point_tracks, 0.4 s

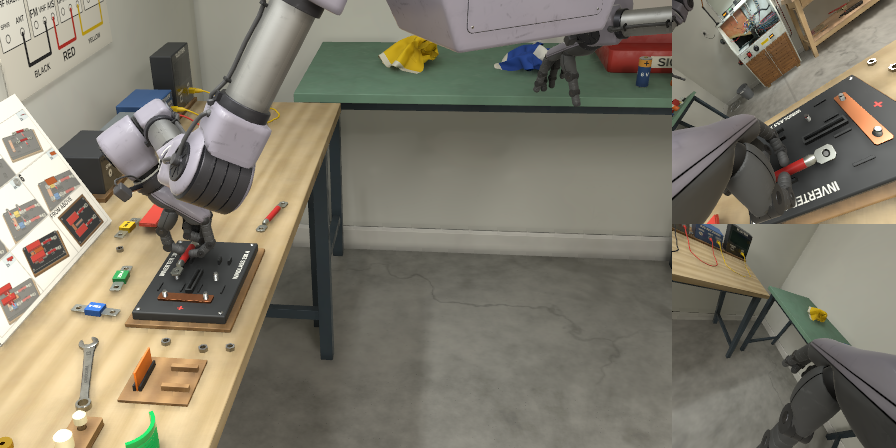R 481 -283 1700, 3 89 46, -42 -40 81, 96, tips 15 -12 123, 26 105 124, 5 106 125, -16 106 122, -40 102 103. L -258 55 1373, -8 88 46, -100 -6 -7, 0, tips 15 -34 109, 22 -55 110, 5 -44 65, -12 -41 58, -27 -39 53. Base. Camera 704, -3 -89 -46
0: (562.8, 37.1, 1.645)
1: (575.0, 99.8, 1.653)
2: (540.0, 85.4, 1.747)
3: (0.015, -0.012, 0.123)
4: (0.026, 0.105, 0.124)
5: (0.005, 0.106, 0.125)
6: (-0.016, 0.106, 0.122)
7: (-0.040, 0.102, 0.103)
10: (187.0, 192.7, 1.317)
11: (181.5, 254.2, 1.372)
12: (193.1, 254.8, 1.374)
13: (0.015, -0.034, 0.109)
14: (0.022, -0.055, 0.110)
15: (0.005, -0.044, 0.065)
16: (-0.012, -0.041, 0.058)
17: (-0.027, -0.039, 0.053)
base: (0.000, 0.000, 0.000)

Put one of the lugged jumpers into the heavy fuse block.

0: (563.0, 37.0, 1.645)
1: (575.1, 99.7, 1.653)
2: (540.1, 85.3, 1.747)
10: (187.5, 195.8, 1.320)
11: (182.0, 257.0, 1.375)
12: (193.5, 257.6, 1.376)
13: (0.016, -0.039, 0.107)
14: (0.022, -0.051, 0.108)
16: (-0.011, -0.041, 0.058)
17: (-0.027, -0.038, 0.053)
